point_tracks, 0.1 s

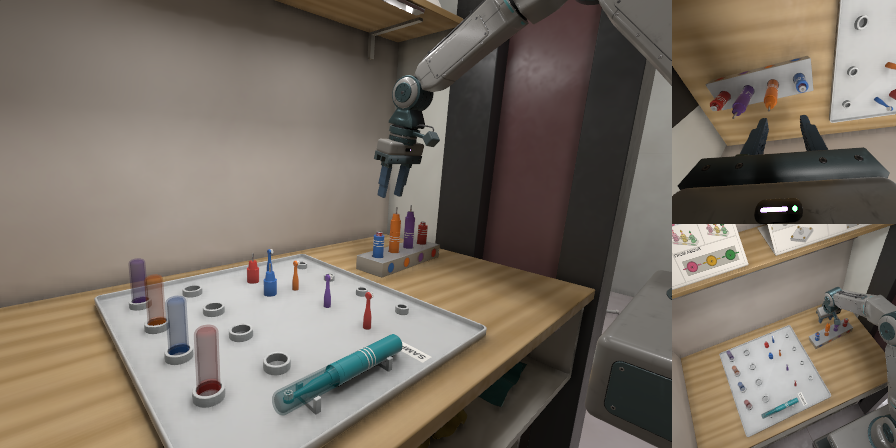R 132 -79 853, -16 92 37, -80 10 -59, 45. Base. Camera 284, 3 -98 -21
0: (401.0, 140.6, 0.809)
1: (399.0, 189.9, 0.872)
2: (379.9, 191.0, 0.834)
base: (0.000, 0.000, 0.000)

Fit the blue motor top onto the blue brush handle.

0: (385.1, 146.0, 0.778)
1: (382.4, 196.6, 0.842)
2: (364.1, 198.6, 0.797)
